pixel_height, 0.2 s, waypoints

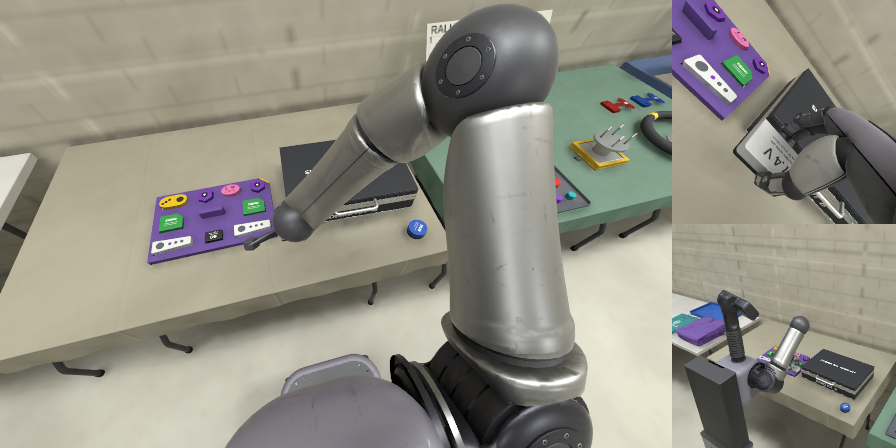R -98 514 319, 0 100 1, -20 -1 98, 35, tips 13 15 104, 20 62 105, 5 62 105, -8 36 47. Base. Head -14 57. Camera 662, 0 84 54, 100 0 0

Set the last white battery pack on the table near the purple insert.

R294228144500500500485t501518496i499490498m500490497r500500500 B500500500
